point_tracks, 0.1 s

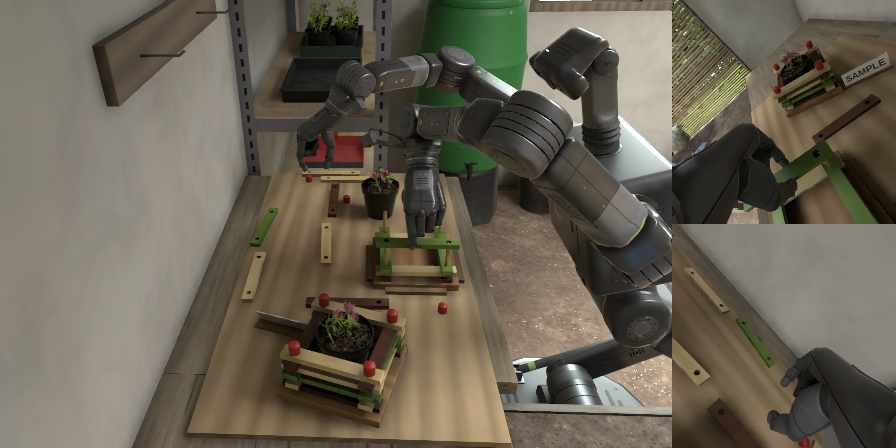R -49 -143 1324, 2 85 53, -98 13 -18, 21, tips 15 22 125, 15 72 125, 6 43 74, -10 40 66, -21 40 59. L 148 29 1057, 2 85 53, 6 -53 85, 7, tips 15 -32 124, 15 -63 126, 7 -45 62, -10 -42 56, -22 -42 50. Base. Camera 709, -2 -85 -53
0: (312.7, 117.0, 1.260)
1: (322.9, 163.1, 1.328)
2: (306.3, 165.0, 1.321)
3: (0.015, 0.022, 0.125)
4: (0.015, 0.072, 0.125)
5: (0.006, 0.043, 0.074)
6: (-0.010, 0.040, 0.066)
7: (-0.021, 0.040, 0.059)
10: (414.6, 182.7, 0.994)
11: (411.0, 233.9, 1.069)
12: (411.8, 241.7, 1.046)
13: (0.015, -0.032, 0.124)
14: (0.015, -0.063, 0.126)
15: (0.007, -0.045, 0.062)
16: (-0.010, -0.042, 0.056)
17: (-0.022, -0.042, 0.050)
base: (0.000, 0.000, 0.000)

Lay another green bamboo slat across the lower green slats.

0: (312.6, 117.0, 1.261)
1: (322.9, 163.1, 1.328)
2: (306.3, 165.0, 1.321)
3: (0.015, 0.021, 0.125)
4: (0.015, 0.073, 0.126)
5: (0.007, 0.043, 0.074)
6: (-0.010, 0.041, 0.065)
7: (-0.022, 0.040, 0.058)
10: (414.4, 185.8, 0.997)
11: (410.9, 237.6, 1.069)
12: (411.5, 243.3, 1.053)
13: (0.016, -0.048, 0.118)
14: (0.018, -0.045, 0.119)
